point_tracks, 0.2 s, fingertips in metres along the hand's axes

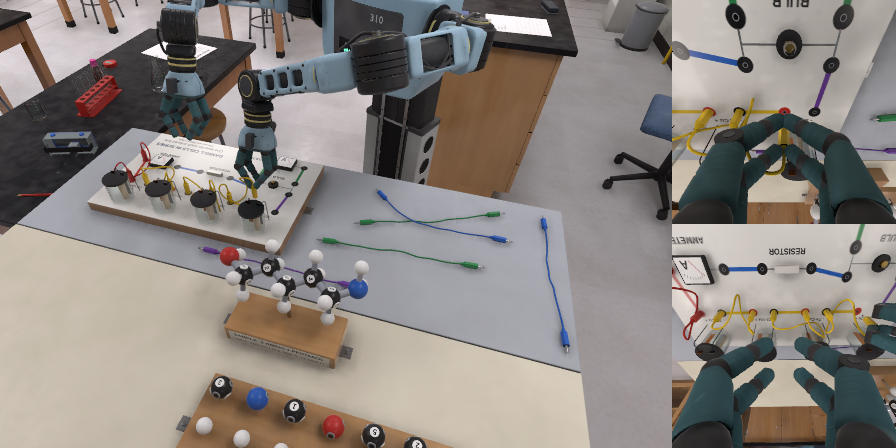R -348 -217 975, -10 88 46, 96 21 -20, 20, tips 19 -18 131, 19 18 131, -19 18 131, -19 -18 131. L -190 -105 1005, -10 88 46, 96 21 -20, 0, tips 19 5 130, 19 -6 131, -19 -9 130, -19 8 130. Base. Camera 1585, 2 -71 -70
0: (182.2, 76.1, 0.920)
1: (178.2, 128.5, 0.979)
2: (193.4, 131.3, 0.971)
3 thumb: (0.019, -0.018, 0.131)
4 index: (0.019, 0.018, 0.131)
5 middle: (-0.019, 0.018, 0.131)
6 ring: (-0.019, -0.018, 0.131)
10: (256.7, 130.0, 0.950)
11: (259.8, 180.0, 1.003)
12: (252.1, 178.4, 1.007)
13 thumb: (0.019, 0.005, 0.130)
14 index: (0.019, -0.006, 0.131)
15 middle: (-0.019, -0.009, 0.130)
16 ring: (-0.019, 0.008, 0.130)
base: (0.000, 0.000, 0.000)

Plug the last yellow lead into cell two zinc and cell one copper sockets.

0: (182.1, 76.2, 0.920)
1: (178.0, 128.5, 0.979)
2: (193.3, 131.4, 0.971)
5 middle: (-0.019, 0.019, 0.131)
10: (256.8, 131.0, 0.951)
11: (259.6, 180.8, 1.004)
12: (252.0, 179.2, 1.008)
13 thumb: (0.019, -0.007, 0.125)
14 index: (0.019, 0.013, 0.121)
15 middle: (-0.019, 0.009, 0.122)
16 ring: (-0.019, -0.009, 0.121)
